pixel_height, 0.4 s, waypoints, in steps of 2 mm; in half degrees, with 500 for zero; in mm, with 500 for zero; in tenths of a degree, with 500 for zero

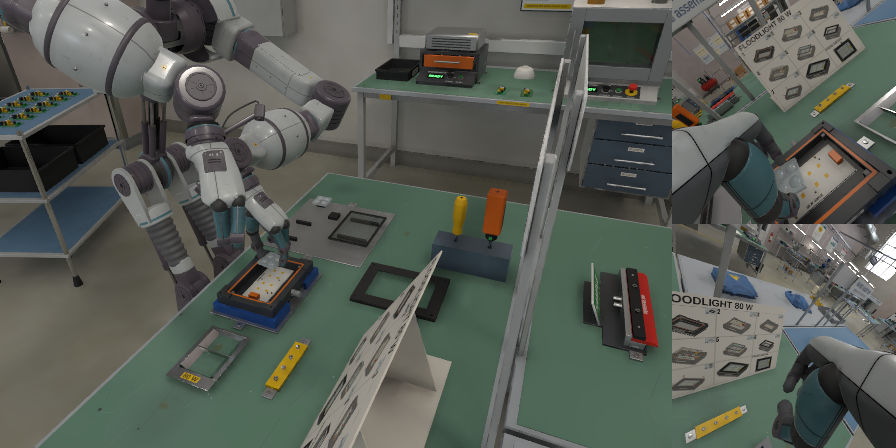R -187 443 690, 1 100 -1, 24 -1 -97, 4, tips 25 41 133, 27 76 135, 9 54 93. L -177 657 954, 1 100 -2, -83 2 55, 28, tips 22 -24 153, 22 -90 154, 9 -54 81. Base. Camera 1550, -2 51 86, 100 3 0

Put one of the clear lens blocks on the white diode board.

R235240554500500500499t500500500i500500500m500500500 L263272436501481499485t501494499i501505499m500500500 B500500500
